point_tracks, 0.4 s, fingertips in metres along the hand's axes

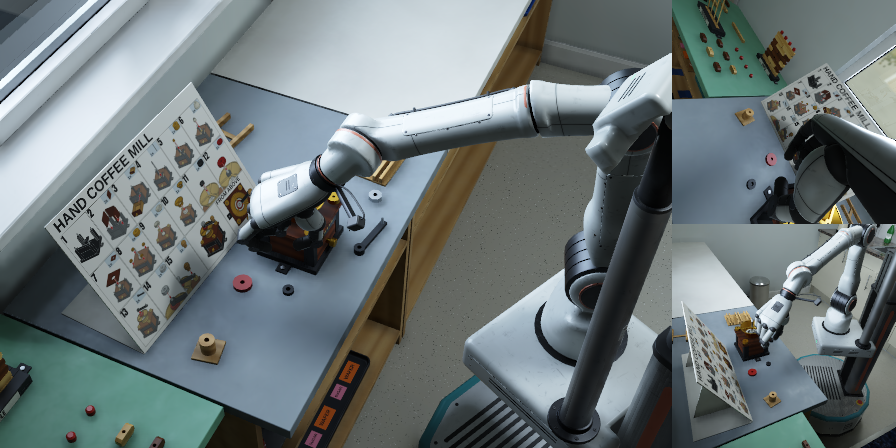R -93 44 1657, 0 56 83, -100 6 -4, 18, tips 24 40 154, 23 98 159, 9 62 103, -14 57 92, -30 56 83. Base. Camera 1389, -1 -67 -74
0: (279.9, 209.3, 1.557)
1: (293.9, 246.8, 1.657)
2: (272.5, 248.1, 1.656)
3 thumb: (0.024, 0.040, 0.154)
4 index: (0.023, 0.098, 0.159)
5 middle: (0.009, 0.062, 0.103)
6 ring: (-0.014, 0.057, 0.092)
7 little: (-0.030, 0.056, 0.083)
base: (0.000, 0.000, 0.000)

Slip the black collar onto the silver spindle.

0: (283.8, 228.5, 1.591)
1: (294.3, 261.4, 1.695)
2: (274.6, 265.2, 1.689)
3 thumb: (0.025, 0.040, 0.154)
4 index: (0.025, 0.092, 0.156)
5 middle: (0.009, 0.062, 0.104)
7 little: (-0.030, 0.056, 0.084)
